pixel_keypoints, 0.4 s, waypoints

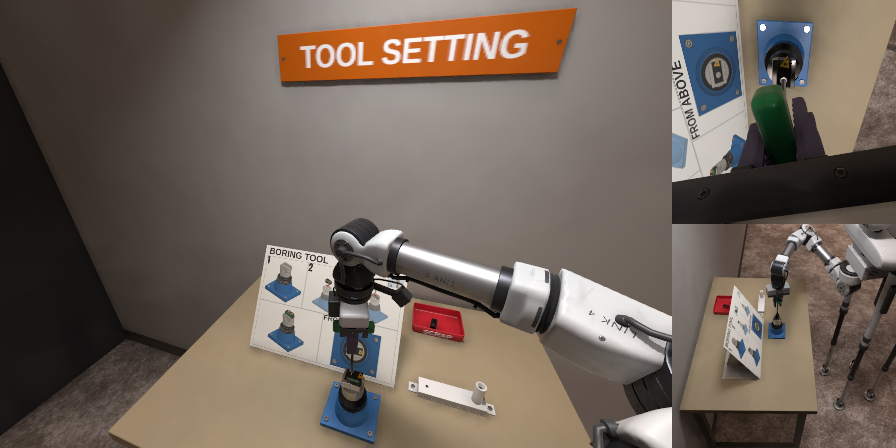R 31 233 501, 0 91 41, -4 41 -91, 17. Base. Camera 640, 0 -91 -41

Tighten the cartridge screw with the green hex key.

R517600498514666484515678515 B500500500
